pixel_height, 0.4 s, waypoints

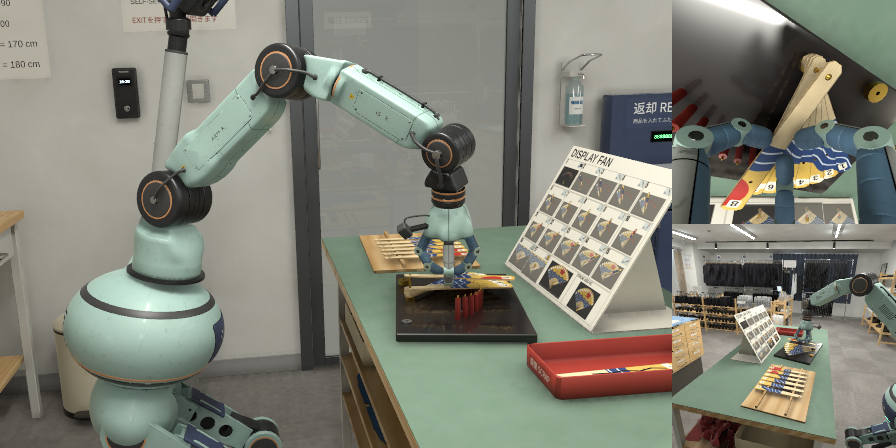R 197 391 1249, 3 98 17, 13 -17 98, 23, tips 0 -21 132, 16 10 132, -16 10 132. Base. Camera 452, -1 22 98, 100 3 0

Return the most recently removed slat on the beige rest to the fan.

R447280055500499500486t500502499i499499499m501498498 B500500500
